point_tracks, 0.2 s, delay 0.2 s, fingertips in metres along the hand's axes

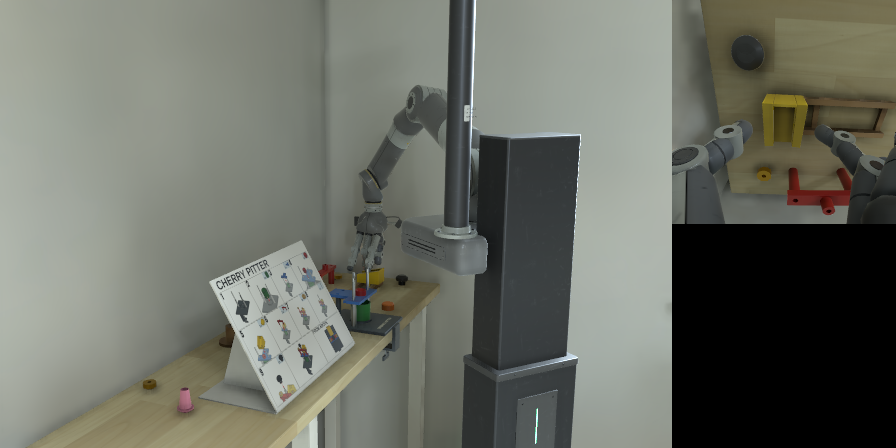R 122 128 2300, 0 98 19, -41 18 -90, 75, tips 0 -50 175, 30 125 157, 0 48 178, -30 122 159. Base. Camera 654, 0 -98 -19
0: (372.0, 226.0, 2.277)
1: (376.8, 258.1, 2.343)
2: (366.6, 264.7, 2.258)
3 thumb: (0.000, -0.050, 0.175)
4 index: (0.030, 0.125, 0.157)
5 middle: (0.000, 0.048, 0.178)
6 ring: (-0.030, 0.122, 0.159)
base: (0.000, 0.000, 0.000)

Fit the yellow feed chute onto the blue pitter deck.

0: (372.1, 235.4, 2.283)
1: (376.9, 267.1, 2.349)
2: (366.6, 274.0, 2.264)
4 index: (0.030, 0.124, 0.157)
6 ring: (-0.030, 0.125, 0.157)
